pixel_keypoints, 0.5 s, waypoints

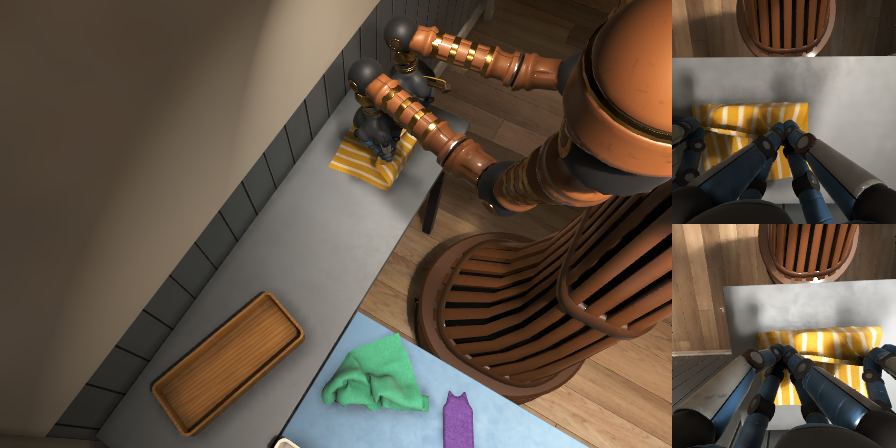R 221 -305 1486, 24 50 83, -96 27 12, 5, tips 0 -12 183, 8 0 183, 2 13 182, -8 -1 183. L 138 -193 1440, 25 50 83, 19 81 -55, 6, tips 0 11 184, 7 -1 182, 1 -14 182, -8 0 183. Base. Camera 1347, -6 -41 -91

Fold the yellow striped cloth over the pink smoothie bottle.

R561292525576334523557342525t500478497i525500497m498525498r475501498 L532351528541403522537383530t500522498i527501499m499479497r474500498 B500500500
